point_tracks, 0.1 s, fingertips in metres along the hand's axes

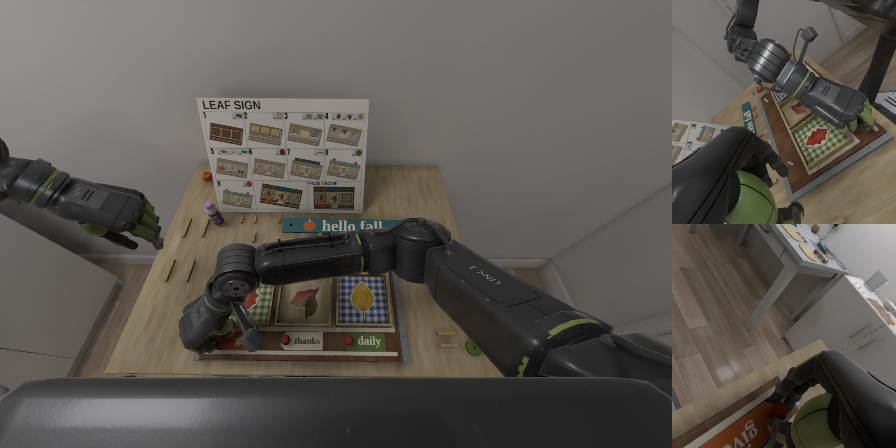R -237 233 520, 0 56 83, -87 40 -28, 11, tips 15 33 124, 25 59 126, 6 60 126, -10 43 56, -22 42 50. L -352 37 465, -1 56 83, -100 -1 0, 18, tips 15 -23 124, 15 -70 125, 6 -43 74, -10 -40 66, -21 -39 60. Base. Head 0 56. Camera 1405, 0 -56 -83
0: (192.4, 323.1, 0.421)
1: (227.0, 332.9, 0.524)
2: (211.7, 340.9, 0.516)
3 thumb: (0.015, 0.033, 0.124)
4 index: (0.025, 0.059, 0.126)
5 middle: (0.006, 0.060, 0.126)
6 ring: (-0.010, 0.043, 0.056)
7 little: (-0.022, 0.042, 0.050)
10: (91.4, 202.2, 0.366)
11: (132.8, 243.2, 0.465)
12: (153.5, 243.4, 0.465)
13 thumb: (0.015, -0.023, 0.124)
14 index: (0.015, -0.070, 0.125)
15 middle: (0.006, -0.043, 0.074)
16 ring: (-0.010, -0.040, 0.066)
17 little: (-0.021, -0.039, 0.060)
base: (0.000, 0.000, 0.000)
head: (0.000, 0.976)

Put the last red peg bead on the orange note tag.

0: (192.4, 322.9, 0.421)
1: (224.2, 334.1, 0.523)
2: (214.5, 339.2, 0.517)
3 thumb: (0.016, 0.043, 0.121)
4 index: (0.024, 0.054, 0.124)
5 middle: (0.006, 0.056, 0.124)
6 ring: (-0.010, 0.044, 0.056)
7 little: (-0.021, 0.041, 0.051)
10: (91.3, 202.3, 0.366)
11: (132.7, 243.2, 0.465)
12: (153.5, 243.4, 0.465)
13 thumb: (0.015, -0.024, 0.124)
14 index: (0.015, -0.069, 0.125)
15 middle: (0.006, -0.043, 0.073)
17 little: (-0.021, -0.040, 0.059)
head: (0.002, 0.977)
